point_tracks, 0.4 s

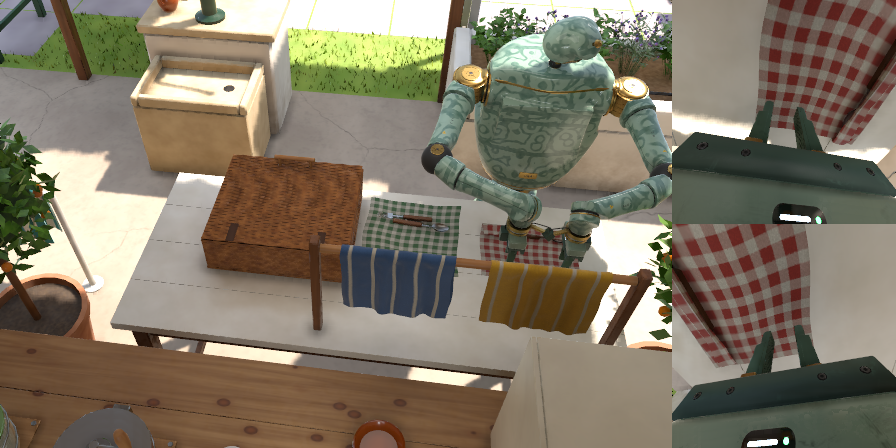R 519 92 1848, 2 66 75, -14 75 -65, 30. L 675 112 1831, 0 66 75, 13 -75 65, 30. Base. Camera 1474, 0 -68 -73
0: (516.7, 227.6, 1.758)
1: (508.3, 247.5, 1.864)
2: (509.0, 260.4, 1.832)
10: (574.9, 234.7, 1.741)
11: (562.2, 254.2, 1.848)
12: (564.0, 267.4, 1.815)
base: (0.000, 0.000, 0.000)

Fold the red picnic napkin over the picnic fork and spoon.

0: (516.6, 227.8, 1.757)
1: (508.4, 248.5, 1.862)
2: (509.2, 261.2, 1.828)
10: (574.9, 234.7, 1.741)
11: (562.2, 255.3, 1.846)
12: (564.2, 268.3, 1.812)
